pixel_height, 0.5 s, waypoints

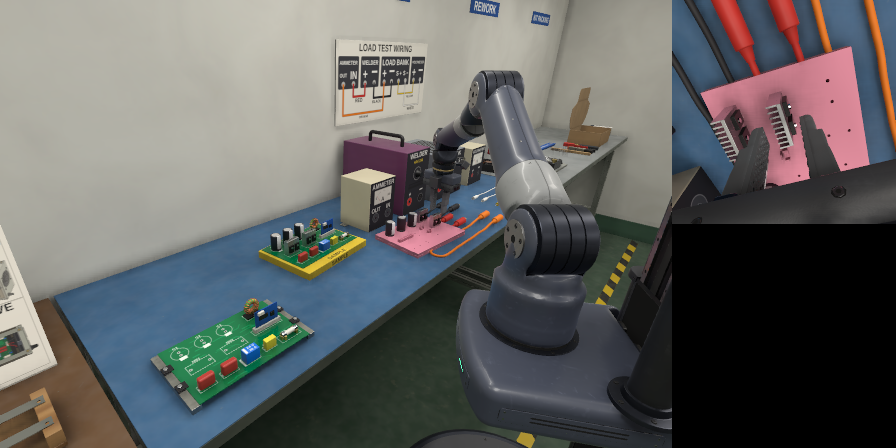R 341 457 1168, 0 100 1, 66 1 -75, 31. Base. Camera 540, 0 41 91, 100 -1 0

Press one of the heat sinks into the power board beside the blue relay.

R437208079 B500500500
